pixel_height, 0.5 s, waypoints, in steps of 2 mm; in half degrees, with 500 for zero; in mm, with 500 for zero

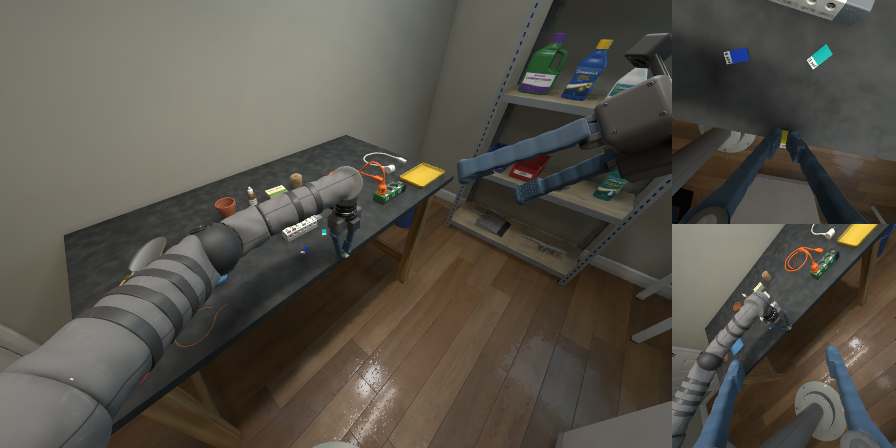R 237 181 302, -46 73 50, 89 41 22, 124. L 25 562 521, 0 100 0, 70 0 72, 8. Camera 1435, 0 65 76, 100 0 0

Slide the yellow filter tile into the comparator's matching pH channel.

R497182627 L343247443500514500505
